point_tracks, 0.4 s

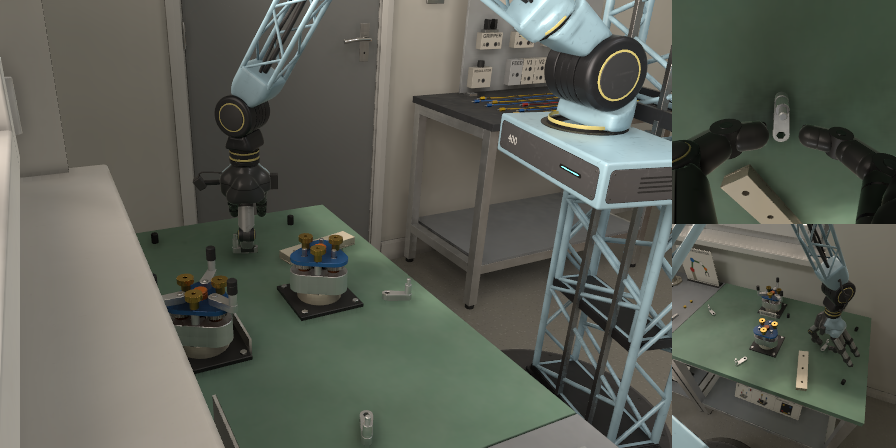R -185 37 1270, -3 90 43, -12 -43 89, 27, tips 0 -26 158, 30 125 156, 0 24 160, -30 125 157. Base. Camera 562, 2 -92 -40
0: (244.8, 187.9, 1.218)
1: (246.8, 245.9, 1.249)
2: (247.0, 235.6, 1.291)
3: (0.000, -0.026, 0.158)
4: (0.030, 0.125, 0.156)
5: (0.000, 0.024, 0.160)
6: (-0.030, 0.125, 0.157)
base: (0.000, 0.000, 0.000)

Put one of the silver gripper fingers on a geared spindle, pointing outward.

0: (244.3, 193.3, 1.220)
1: (246.3, 251.0, 1.251)
2: (246.8, 240.7, 1.293)
4: (0.030, 0.126, 0.156)
